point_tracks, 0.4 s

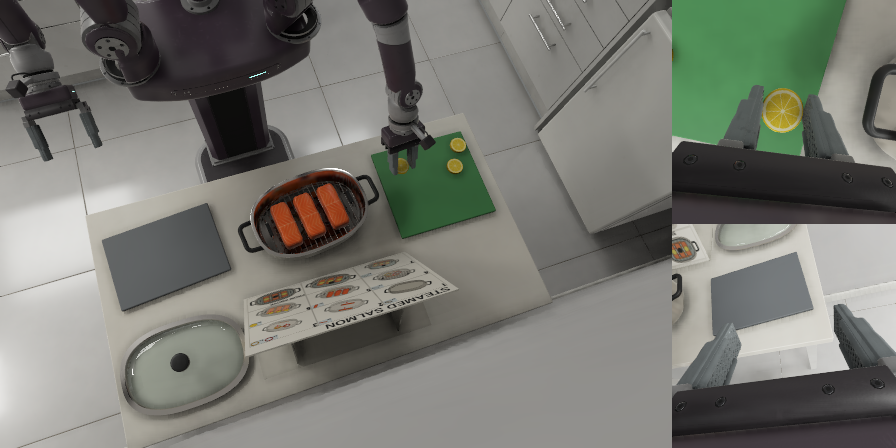R -562 -161 974, 24 91 34, -95 29 -11, 94. L 170 -150 1172, 10 64 76, -92 35 -18, 41. Base. Camera 1128, 6 -32 -95
0: (45.1, 90.3, 0.933)
1: (97.7, 140.0, 0.981)
2: (43.3, 154.6, 0.968)
10: (402.2, 126.7, 1.080)
11: (390.8, 168.2, 1.166)
12: (412.0, 160.4, 1.177)
base: (0.000, 0.000, 0.000)

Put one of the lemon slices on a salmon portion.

0: (44.7, 90.3, 0.933)
1: (97.4, 140.0, 0.981)
2: (43.0, 154.6, 0.968)
10: (378.6, 131.9, 1.025)
11: (369.5, 174.8, 1.112)
12: (390.9, 166.2, 1.123)
